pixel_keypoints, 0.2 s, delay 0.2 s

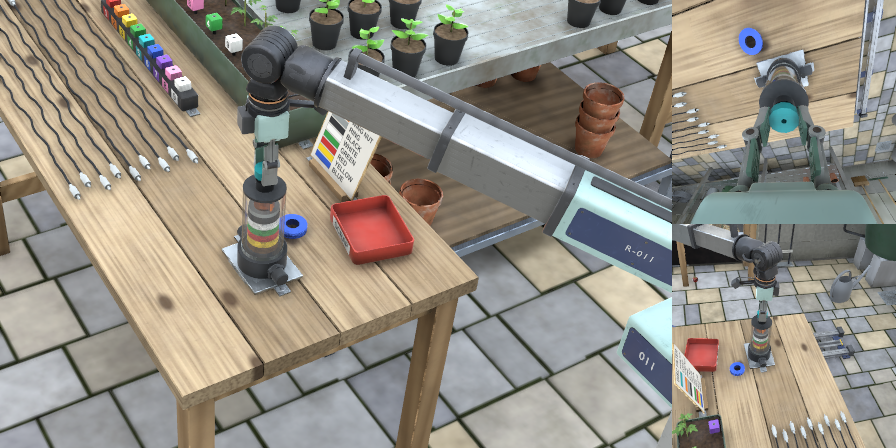R -119 -93 1890, -7 75 66, 33 64 -69, 34. Base. Camera 1421, 7 -74 -67

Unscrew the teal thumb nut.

R431329499417413491442419509
